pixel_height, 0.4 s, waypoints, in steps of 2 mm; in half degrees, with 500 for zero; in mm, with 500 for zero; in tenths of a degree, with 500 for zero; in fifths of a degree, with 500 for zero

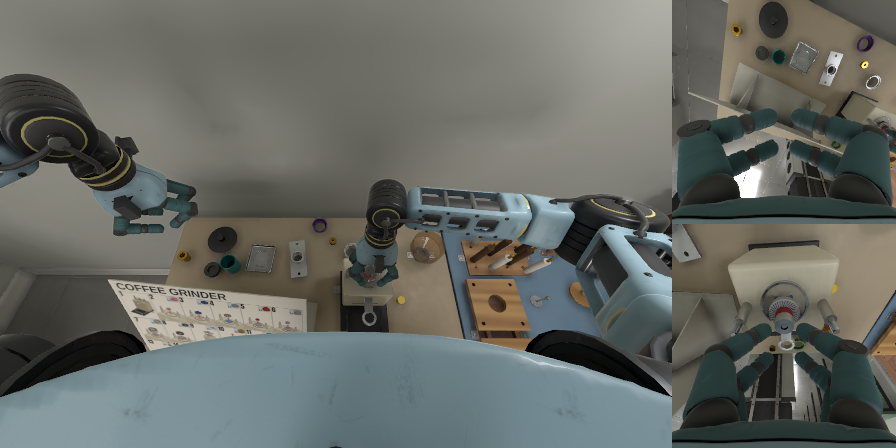R 83 570 168, -2 96 -27, 100 1 -4, 25, tips 18 -20 131, 19 21 131, -19 20 131, -19 -20 131. L -298 397 215, 0 100 0, 94 0 34, 11, tips 19 14 109, 19 -13 109, -19 -13 109, -19 13 109. Base. Head 0 62. Camera 1524, 0 88 47, 100 0 0

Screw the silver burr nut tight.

R376270478486372490499t500500500i500500500m500500500r500500500 L171221563500500500499t500500499i500500500m500500500r500500500 B500500500 E500500
